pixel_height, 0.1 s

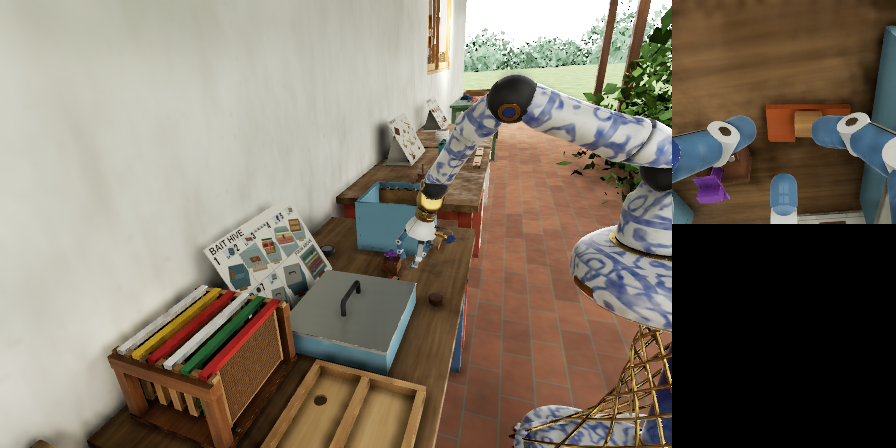R 193 562 1036, -22 97 14, -87 -13 -48, 39, tips 0 -28 147, 24 14 147, -24 14 147. Base. Camera 649, -3 38 92, 100 8 0

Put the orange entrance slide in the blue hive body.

R405259083504481498501i500500500m500500500 B500500500
